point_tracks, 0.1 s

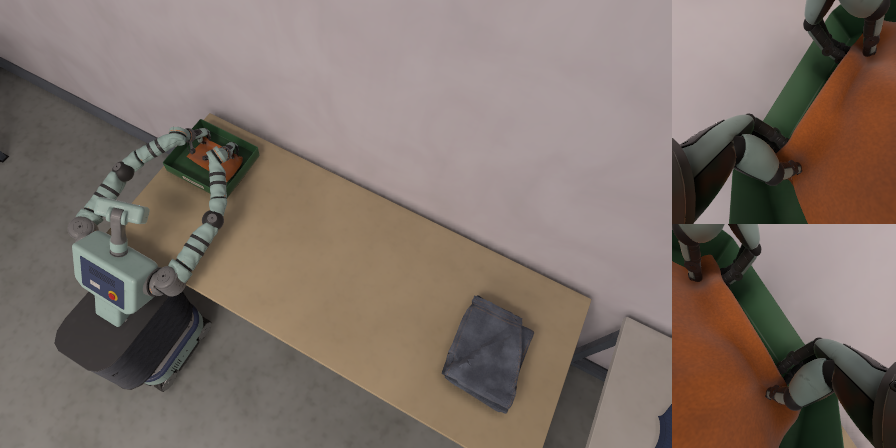R -489 -333 2271, 11 31 95, 29 -92 27, 11, tips 14 25 105, 21 47 106, 2 49 107. L -630 -406 2304, 2 27 96, -68 71 -18, 10, tips 14 -26 104, 20 -48 106, 3 -50 107. Base. Camera 2741, 2 -44 -90
0: (224.9, 141.8, 2.158)
1: (231.9, 156.4, 2.267)
2: (234.2, 150.8, 2.275)
3: (0.014, 0.025, 0.105)
4: (0.021, 0.047, 0.106)
5: (0.002, 0.049, 0.107)
10: (198.1, 128.1, 2.188)
11: (203.3, 141.6, 2.301)
12: (207.8, 137.4, 2.307)
13: (0.014, -0.026, 0.104)
14: (0.020, -0.048, 0.106)
15: (0.003, -0.050, 0.107)
base: (0.000, 0.000, 0.000)

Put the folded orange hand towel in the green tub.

0: (225.2, 140.8, 2.157)
1: (230.8, 159.0, 2.262)
2: (235.9, 146.3, 2.280)
3: (0.012, 0.007, 0.105)
4: (0.019, 0.071, 0.106)
5: (0.003, 0.068, 0.106)
10: (198.7, 127.3, 2.188)
11: (200.7, 143.6, 2.297)
12: (211.5, 133.7, 2.310)
13: (0.012, -0.007, 0.105)
14: (0.017, -0.071, 0.105)
15: (0.004, -0.071, 0.106)
